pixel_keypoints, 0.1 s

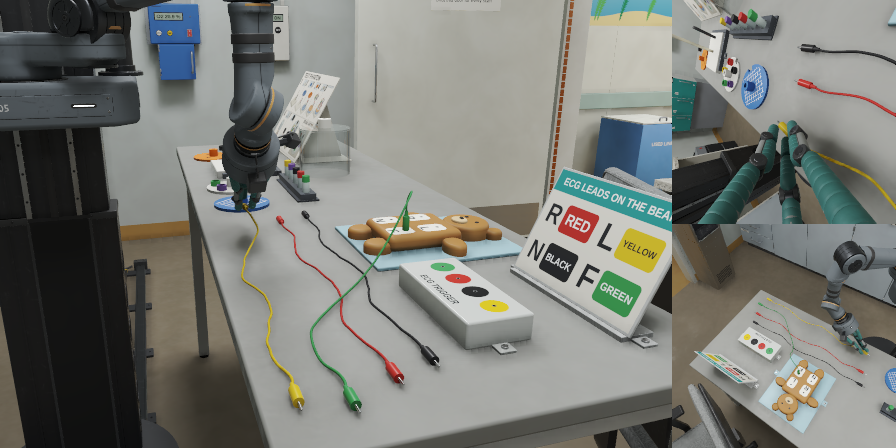R -185 -48 1213, -19 47 86, 95 32 4, 17. Base. Camera 1232, 0 -95 -30

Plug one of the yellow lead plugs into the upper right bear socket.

R433393498423451492432455491 B500500500
